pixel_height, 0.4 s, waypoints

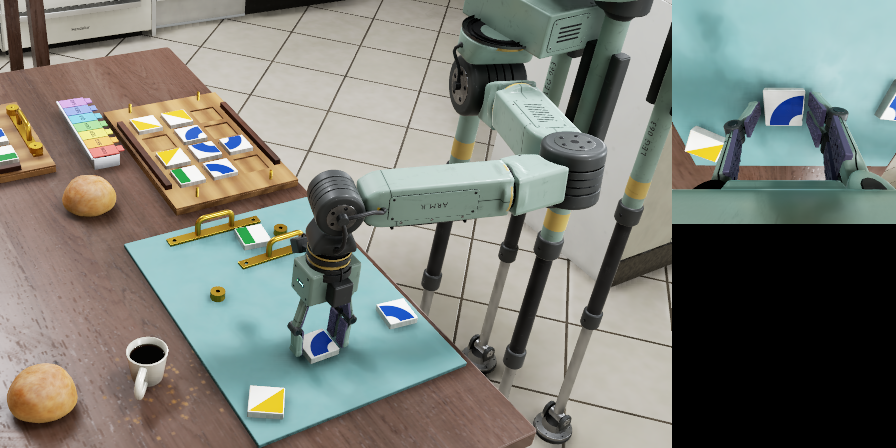R 79 954 1022, 0 100 0, 85 0 53, 60. Base. Camera 986, 7 59 81, 99 -11 0

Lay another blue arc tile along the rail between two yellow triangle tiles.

R317336032500500500484 B500500500
